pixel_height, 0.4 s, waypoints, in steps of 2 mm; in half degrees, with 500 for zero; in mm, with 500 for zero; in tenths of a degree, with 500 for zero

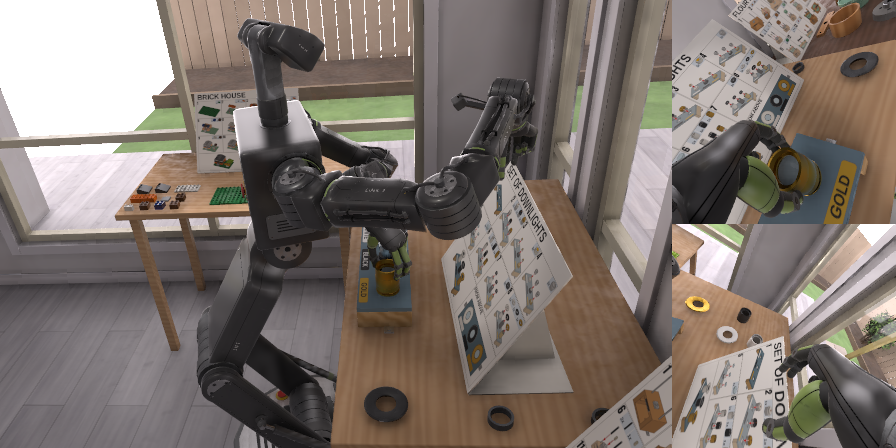R 329 574 1130, -1 100 -1, 47 1 88, 65, tips 15 7 124, 24 87 125, 6 87 126, -10 40 66, -22 39 59. L 56 809 1099, 0 100 1, -74 -1 67, 54, tips 14 -12 124, 24 -81 125, 7 -81 125, -10 -40 66, -22 -39 60. Base. Camera 1752, -4 52 85, 100 8 0

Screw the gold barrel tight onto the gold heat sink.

R505165589500500500501t500500500i500500500m500500500l500500500 L386268471501580501482t502480498i499510499m499509498r500500498l501500498 B500500500
